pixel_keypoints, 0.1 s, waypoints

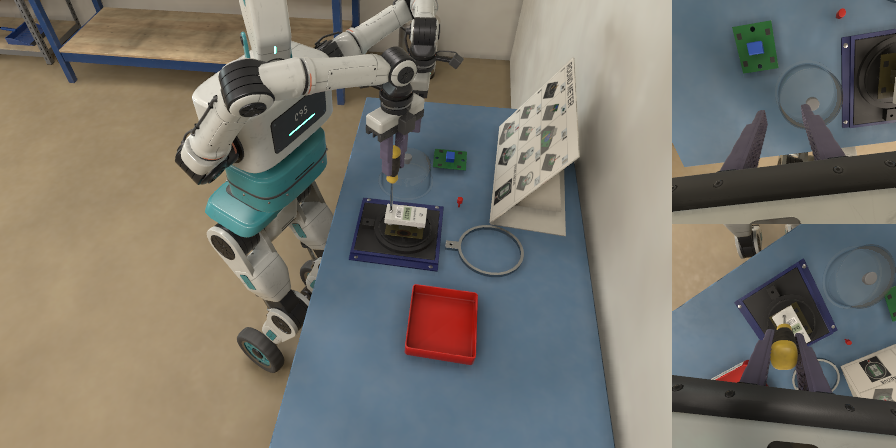R 132 -136 1210, 5 66 75, 77 -51 40, 29. L 219 -280 1413, 5 66 75, -20 74 -64, 50. Base. Camera 1057, -5 -66 -75

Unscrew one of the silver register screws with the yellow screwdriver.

R558349501551412508559409493 L582287500 B500500500
